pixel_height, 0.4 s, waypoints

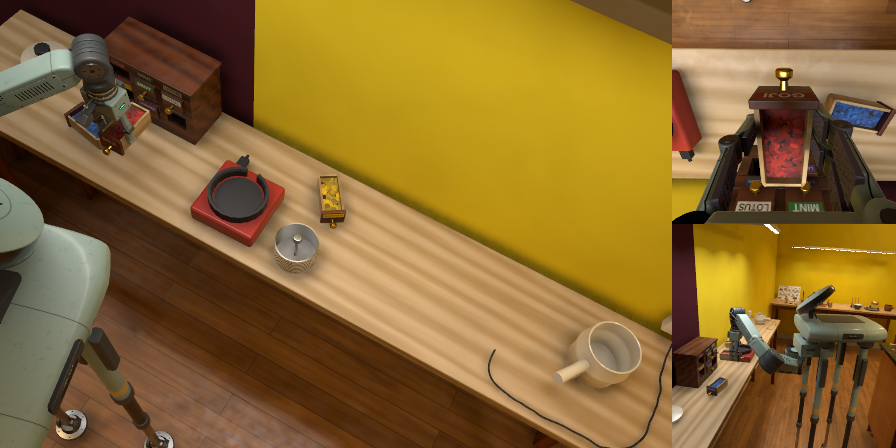R -358 1220 931, 4 100 6, -88 1 47, 53. Base. Camera 1377, 10 86 50, 99 -12 0

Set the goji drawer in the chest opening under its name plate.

R117130158500500500491 B504522499
